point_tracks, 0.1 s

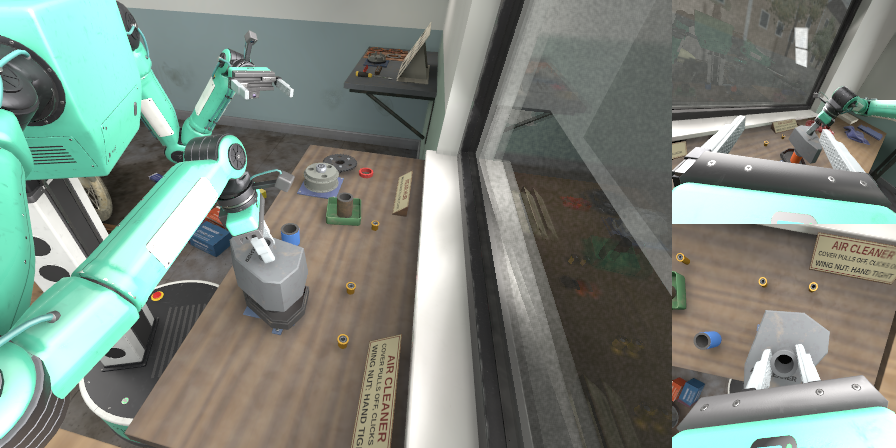R -133 48 664, 26 72 65, 14 63 -76, 34. L -169 -327 845, 57 59 -57, -80 24 -54, 110. Camera 1414, 2 -77 -64
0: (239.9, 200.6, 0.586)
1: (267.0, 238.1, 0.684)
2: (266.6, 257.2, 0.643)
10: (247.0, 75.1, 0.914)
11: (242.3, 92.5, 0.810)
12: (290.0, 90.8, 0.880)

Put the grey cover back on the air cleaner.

0: (245.1, 208.3, 0.627)
1: (270.0, 243.9, 0.722)
2: (269.8, 259.2, 0.688)
10: (247.0, 75.1, 0.914)
11: (242.3, 92.4, 0.810)
12: (290.0, 90.7, 0.881)
